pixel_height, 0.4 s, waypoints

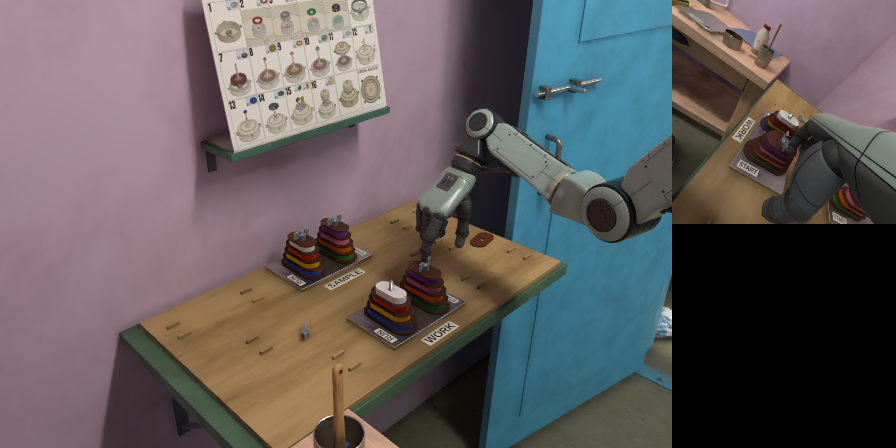R 216 655 1143, 0 100 0, -80 0 -60, 52, tips 19 9 149, 18 108 150, 8 52 89, -13 49 79. Base. Camera 777, -1 46 89, 100 2 0

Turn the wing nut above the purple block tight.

R448255121500500500497t500500500i502493500m500500500r500500500 B500500500
